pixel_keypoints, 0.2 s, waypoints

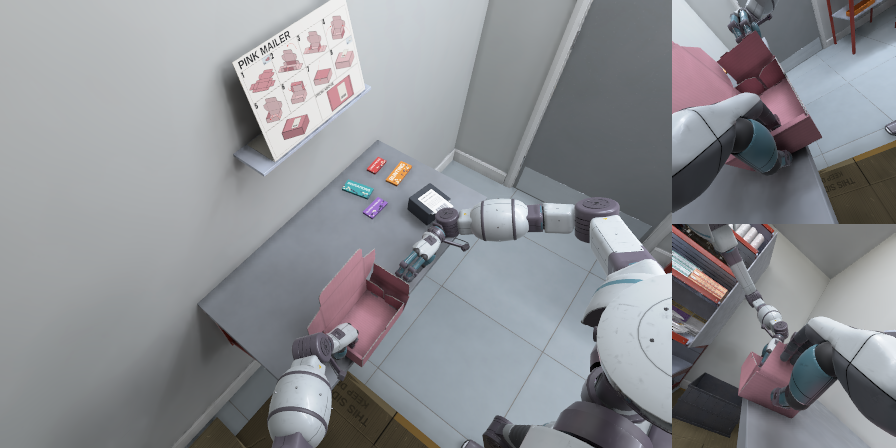R 238 179 1419, -53 83 18, -45 -10 -88, 56, tips 21 21 153, 30 95 154, 6 99 155. L 29 406 1363, 4 61 79, -59 66 -47, 4, tips 20 -45 152, 30 -68 152, 6 -69 152. Base. Camera 2212, -5 -59 -81

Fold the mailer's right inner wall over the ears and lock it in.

R581533496566577501558580494t500497500i501505500m501499500 L507667506507692507510686504t504473490i500512495m500506498
